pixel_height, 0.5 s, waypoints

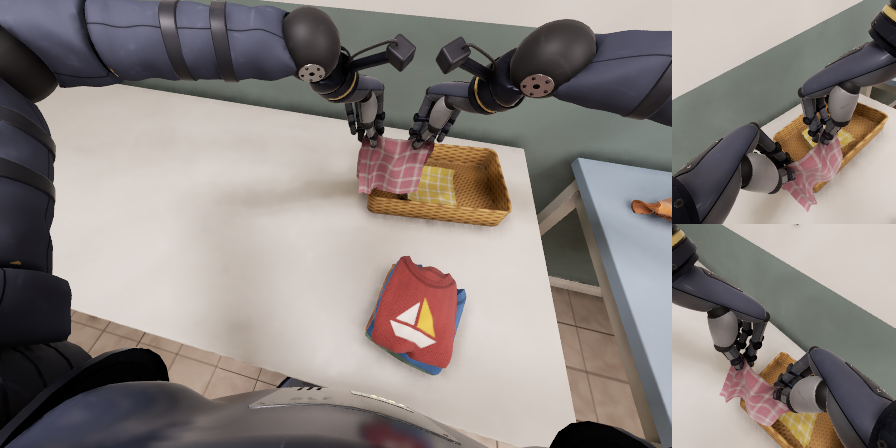R 152 325 406, -28 96 -3, -12 0 99, 0, tips 18 43 125, 22 56 127, 5 50 127, -13 47 122, -28 49 109. L 73 325 418, 26 96 -10, -39 1 -92, 0, tips 16 -37 125, 22 -51 126, 4 -51 126, -12 -43 120, -27 -49 109. Base. Head 8 56. Camera 554, 0 83 56, 100 0 0

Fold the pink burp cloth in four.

R430145225499502500500t502534482i497477490m500488493r500500500 L386141226499502500501t504463481i497522490m500510495r500500499l500500500 B500500500
